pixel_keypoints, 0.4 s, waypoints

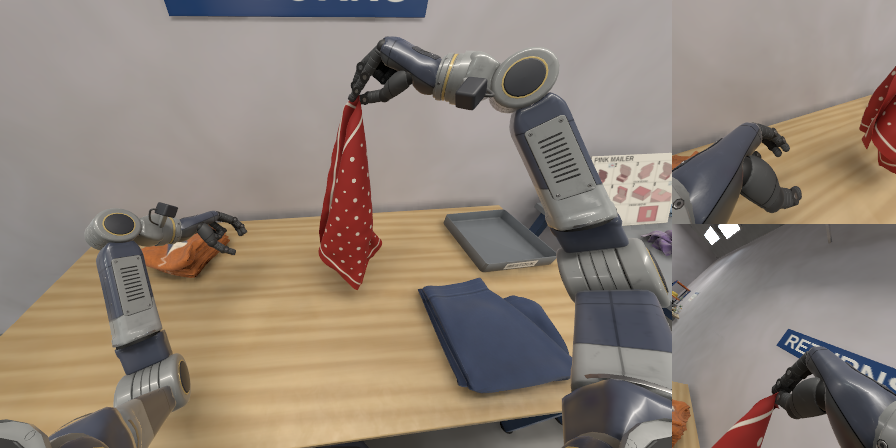R 37 -232 402, -69 18 70, -51 -81 -29, 0, tips 16 39 125, 23 46 124, 6 48 126, -10 43 56, -22 42 51. L -268 44 600, 61 58 54, -6 71 -70, 52, tips 15 -13 125, 24 -80 125, 6 -81 126, -10 -40 66, -21 -39 59. Base. Head 0 40. Camera 1464, 0 -76 -65

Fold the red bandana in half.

R584223474521314462514293455t505542476i493482490m497479485r500500500l500500500 L351497485393548472403513486t500500500i500500500m500500500r500500500l500500499
